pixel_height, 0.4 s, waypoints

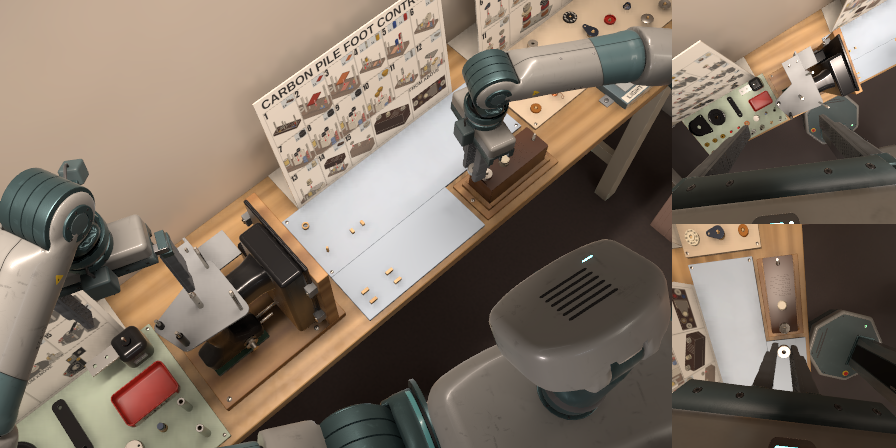R 154 1135 658, -1 100 0, 41 0 -91, 22. L -338 861 321, 0 100 0, 94 0 33, 128. Base. Camera 1260, -8 90 44, 100 9 0

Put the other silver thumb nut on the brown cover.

R510138126500415499478 L136298400500500500500 B500500500
